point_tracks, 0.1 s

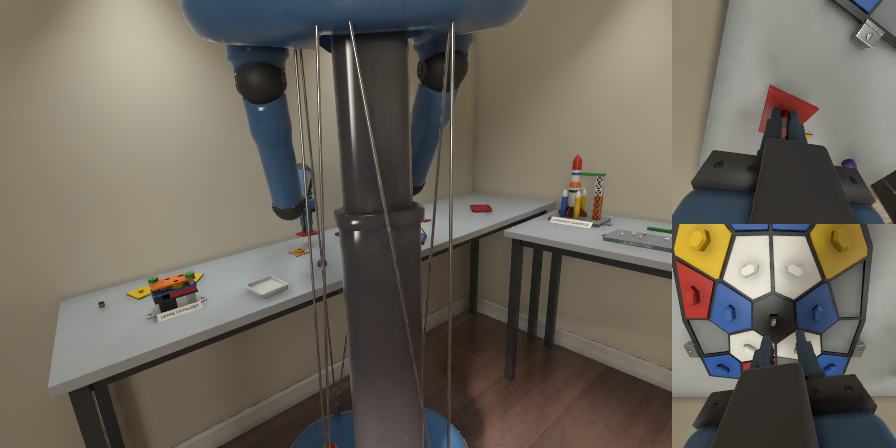R 176 -23 1475, 8 96 26, -69 24 -68, 34. L -114 20 1404, 8 96 26, 78 11 -62, 12. Base. Camera 445, -8 -96 -26
0: (375.7, 189.1, 1.444)
1: (380.9, 216.0, 1.493)
2: (373.1, 218.9, 1.457)
10: (303.2, 198.5, 1.372)
11: (309.2, 228.5, 1.394)
12: (303.4, 227.6, 1.414)
base: (0.000, 0.000, 0.000)

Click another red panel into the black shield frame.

0: (376.1, 189.3, 1.445)
1: (381.3, 216.2, 1.495)
2: (373.4, 219.1, 1.458)
10: (303.7, 198.5, 1.374)
11: (308.5, 228.3, 1.399)
12: (304.9, 227.7, 1.412)
base: (0.025, -0.043, 0.001)
